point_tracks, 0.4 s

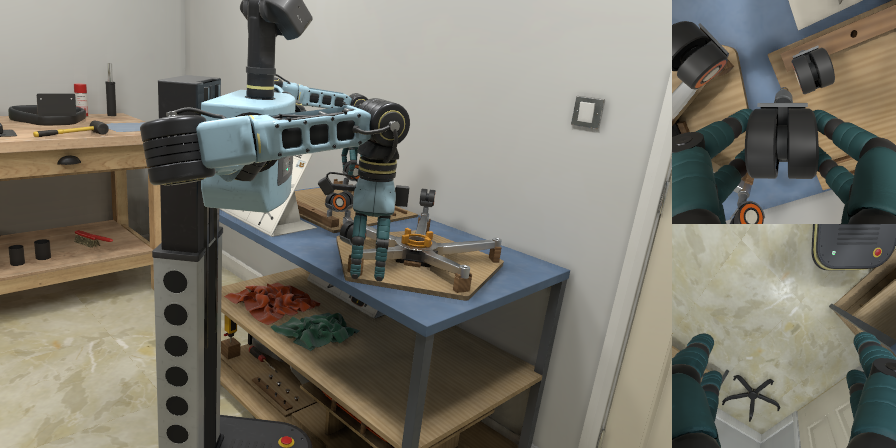R 54 53 942, -7 95 31, 8 -30 95, 112, tips 19 -66 131, 19 66 131, -19 66 131, -19 -66 131. L 57 -182 1937, -7 94 33, -29 -34 90, 42, tips 18 28 130, 19 -30 131, -19 -30 131, -19 29 131. Base. Camera 1398, 7 -95 -31
0: (374.7, 184.6, 0.905)
1: (366.6, 270.5, 0.880)
2: (368.8, 241.9, 1.005)
3: (0.019, -0.066, 0.131)
4: (0.019, 0.066, 0.131)
5: (-0.019, 0.066, 0.131)
6: (-0.019, -0.066, 0.131)
10: (354.6, 133.9, 1.897)
11: (349.1, 166.9, 1.964)
12: (354.9, 171.5, 1.909)
13: (0.018, 0.028, 0.130)
14: (0.019, -0.030, 0.131)
15: (-0.019, -0.030, 0.131)
16: (-0.019, 0.029, 0.131)
base: (0.000, 0.000, 0.000)

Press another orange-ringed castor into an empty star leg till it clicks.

0: (375.0, 184.9, 0.905)
1: (366.7, 270.7, 0.880)
2: (368.9, 242.0, 1.005)
10: (380.5, 143.2, 1.777)
11: (377.7, 179.0, 1.836)
12: (377.5, 182.5, 1.791)
13: (0.019, -0.002, 0.119)
14: (0.019, 0.013, 0.109)
15: (-0.019, 0.014, 0.109)
16: (-0.019, -0.014, 0.109)
